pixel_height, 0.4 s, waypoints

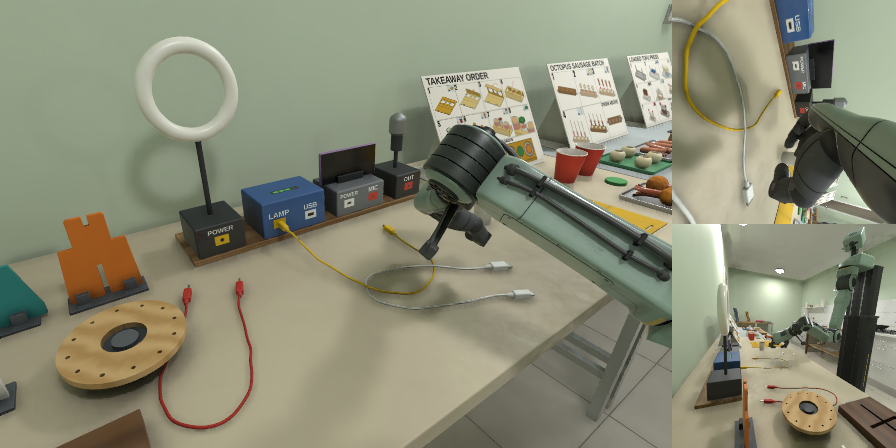R 220 316 593, 64 71 31, -45 2 89, 16, tips 22 31 128, 23 81 130, 8 53 90, -13 49 80. Camera 378, 0 45 89, 100 1 0

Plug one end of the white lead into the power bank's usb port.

R504248038504544494499t500500500m500500500r500500500
